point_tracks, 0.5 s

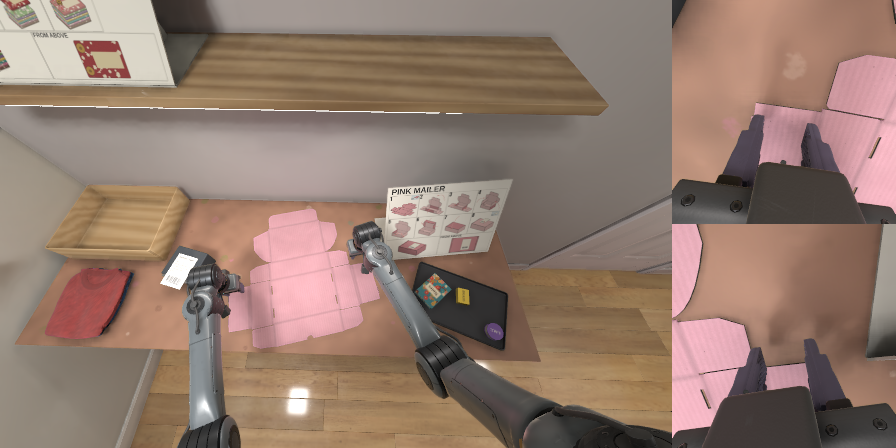R 86 112 897, -2 39 92, 98 -19 10, 40. L -354 231 828, -2 41 91, 98 -19 11, 40. Base. Camera 878, 0 -49 -87
0: (361.7, 242.9, 0.787)
1: (350.0, 254.4, 0.894)
2: (365.4, 251.1, 0.901)
10: (218.8, 283.2, 0.719)
11: (242.2, 287.3, 0.831)
12: (224.7, 291.1, 0.825)
base: (0.000, 0.000, 0.000)

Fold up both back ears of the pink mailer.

0: (362.8, 242.2, 0.785)
1: (350.7, 253.2, 0.893)
2: (365.9, 250.1, 0.899)
10: (218.4, 271.2, 0.735)
11: (241.2, 275.6, 0.850)
12: (224.1, 279.2, 0.843)
base: (0.000, 0.000, 0.001)
